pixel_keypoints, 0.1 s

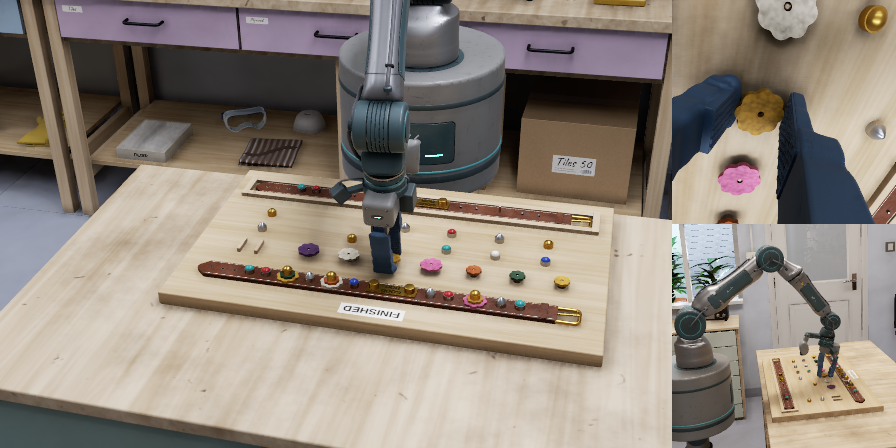R 88 42 1568, 9 74 67, 26 -67 70, 32. Camera 888, -3 -86 -51

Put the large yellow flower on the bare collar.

R549446497549546499555516496
